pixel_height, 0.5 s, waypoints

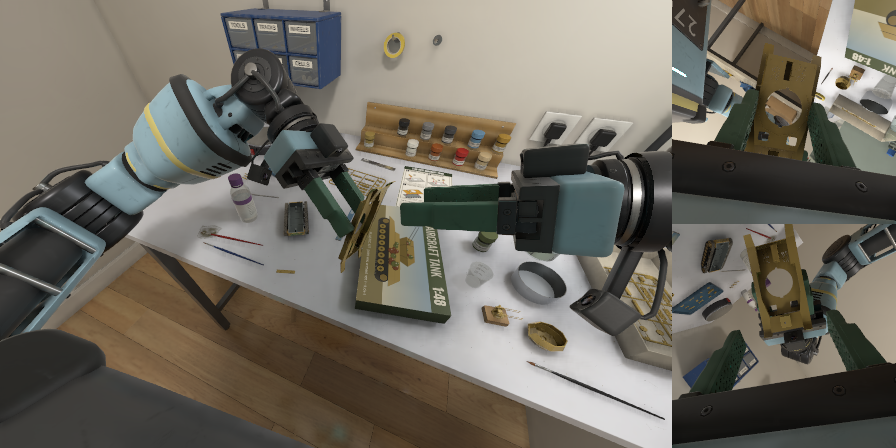R 95 164 186, -83 37 41, -54 -38 -75, 78. L 23 214 213, 55 52 -65, 53 38 76, 48. Base. Head 16 46. Camera 429, 0 72 69, 100 0 0

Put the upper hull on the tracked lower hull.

R512216261474522502500 L331216175553517509495
